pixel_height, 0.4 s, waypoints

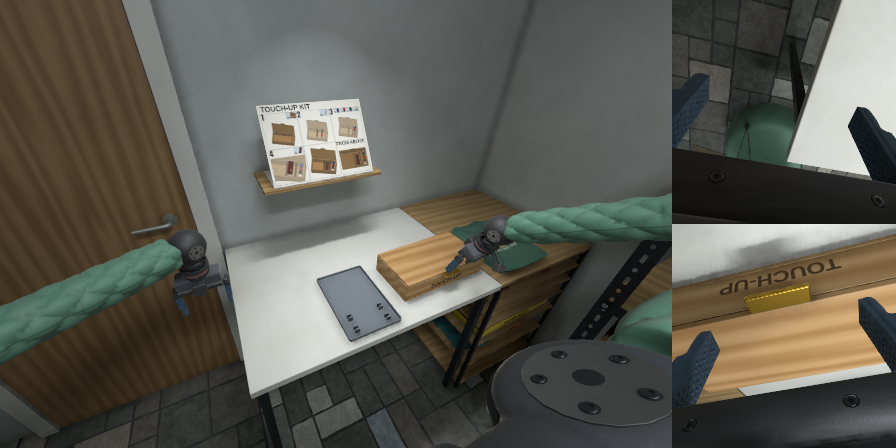R 442 628 725, -17 92 36, -90 0 -43, 110. L -370 619 538, 0 100 0, 91 0 42, 110. Base. Head -35 32. Camera 781, 0 54 84, 100 0 0

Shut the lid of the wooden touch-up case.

R465254203483499492500 L208303162500500500499 B500500500 E501500
